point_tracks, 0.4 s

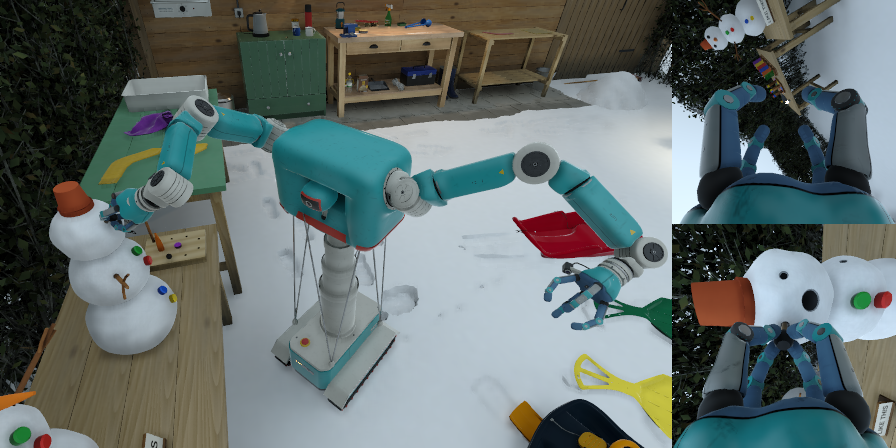R -546 -17 874, -86 30 42, 31 95 -3, 14, tips 0 -14 121, 13 0 121, 0 14 122, -14 0 121. L 485 185 762, -82 57 -6, 21 40 89, 56, tips 0 34 123, 34 0 123, 0 -35 123, -35 0 123. Base. Camera 1028, 1 -78 -62
0: (143.3, 200.3, 0.824)
1: (110.2, 209.6, 0.875)
2: (114.3, 222.7, 0.874)
3: (0.000, -0.014, 0.121)
4: (0.013, 0.000, 0.121)
5: (0.000, 0.014, 0.122)
6: (-0.014, 0.000, 0.121)
10: (605.4, 277.3, 0.769)
11: (555.7, 312.7, 0.795)
12: (568.5, 306.3, 0.728)
13: (0.000, 0.034, 0.123)
14: (0.034, 0.000, 0.123)
15: (0.000, -0.035, 0.123)
16: (-0.035, 0.000, 0.123)
base: (0.000, 0.000, 0.000)

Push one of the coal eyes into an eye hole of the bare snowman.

0: (139.7, 202.0, 0.829)
1: (107.8, 213.9, 0.880)
2: (110.2, 221.5, 0.879)
3: (0.000, 0.013, 0.101)
4: (-0.021, 0.000, 0.094)
5: (-0.002, -0.023, 0.088)
6: (0.022, 0.000, 0.090)
10: (605.5, 277.3, 0.769)
11: (555.7, 312.7, 0.796)
12: (568.6, 306.3, 0.728)
15: (0.000, -0.035, 0.124)
